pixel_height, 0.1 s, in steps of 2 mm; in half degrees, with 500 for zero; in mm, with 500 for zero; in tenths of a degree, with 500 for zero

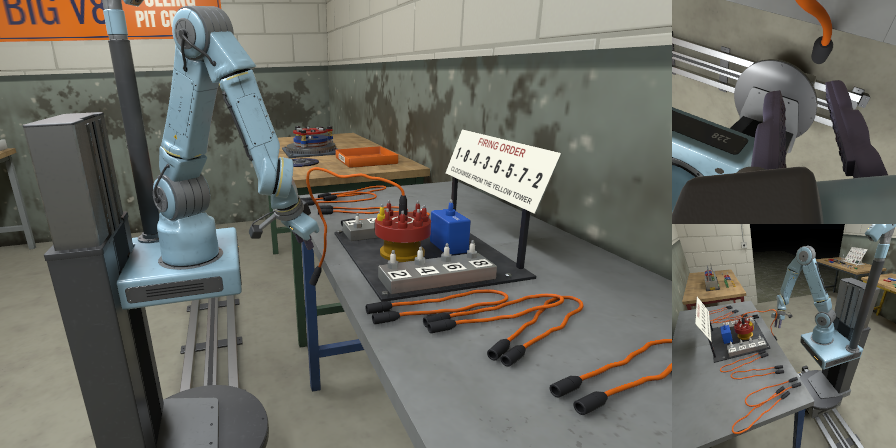R -97 389 1017, 21 90 38, 62 18 -76, 28. Base. Camera 1297, -1 33 94, 100 3 0

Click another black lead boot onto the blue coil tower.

R293243447497504502500 B500500500
